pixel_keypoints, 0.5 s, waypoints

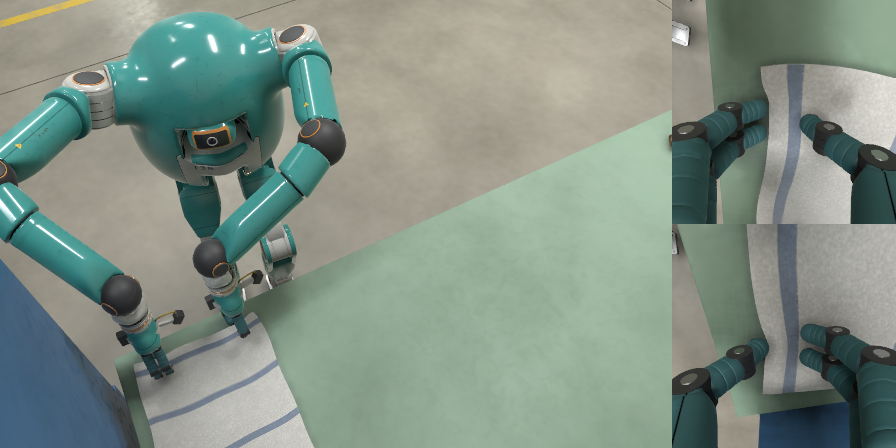R -365 283 1245, 8 67 74, 42 65 -63, 25, tips 0 -21 145, 12 22 146, -12 21 147. L -211 217 1290, 8 65 75, 51 62 -59, 26, tips 0 22 145, 12 -22 146, -12 -22 146. Base. Camera 1971, -4 -60 -80

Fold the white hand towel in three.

R306659497324697492328714500t500509500i500493500m500491500 L392605499407661501401645494t500491500i500507500m500507500
